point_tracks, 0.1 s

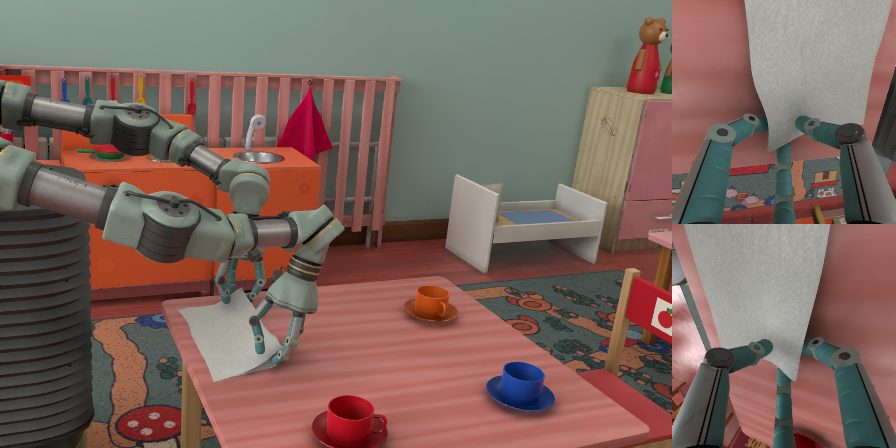R -113 232 1348, -34 93 12, 94 34 -2, 30, tips 0 -23 147, 20 12 147, -20 11 147. L -214 152 1568, -16 97 19, -60 6 -80, 31, tips 0 23 146, 20 -12 146, -20 -11 147. Camera 1128, 8 -95 -31
0: (295.0, 289.5, 1.334)
1: (260.2, 345.3, 1.348)
2: (286.1, 354.9, 1.347)
3: (0.000, -0.023, 0.147)
4: (0.020, 0.012, 0.147)
5: (-0.020, 0.011, 0.147)
10: (241.5, 240.1, 1.545)
11: (225.5, 296.3, 1.547)
12: (242.4, 293.1, 1.588)
13: (0.000, 0.023, 0.146)
14: (0.020, -0.012, 0.146)
15: (-0.020, -0.011, 0.147)

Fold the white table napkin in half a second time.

0: (299.5, 292.7, 1.315)
1: (262.1, 348.5, 1.329)
2: (292.3, 359.8, 1.328)
3: (0.000, -0.026, 0.147)
4: (0.023, 0.014, 0.147)
5: (-0.023, 0.013, 0.147)
10: (239.0, 236.2, 1.561)
11: (221.7, 292.1, 1.559)
12: (241.3, 288.5, 1.607)
13: (0.000, 0.027, 0.146)
14: (0.024, -0.014, 0.146)
15: (-0.024, -0.014, 0.147)
